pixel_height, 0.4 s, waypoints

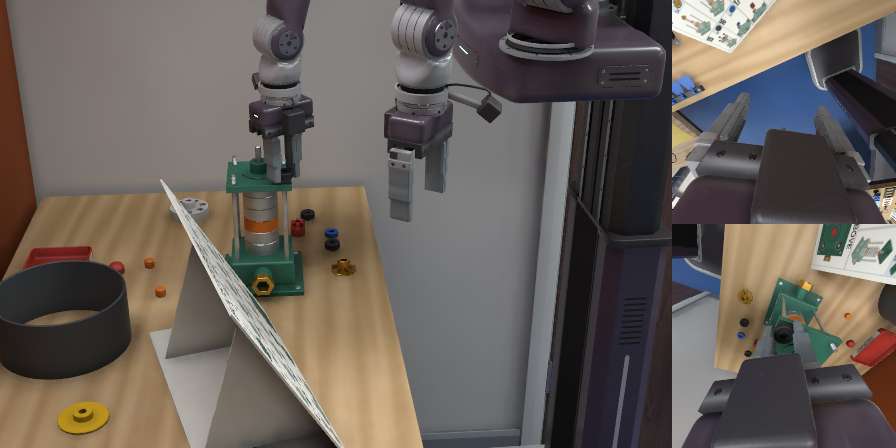R -91 636 1512, 1 100 0, -80 0 -59, 27. L 105 541 1197, 0 100 0, 50 0 87, 94. Base. Camera 855, 0 44 90, 100 1 0

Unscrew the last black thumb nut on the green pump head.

R282170219500396501473 L418195314500500500500 B500500500
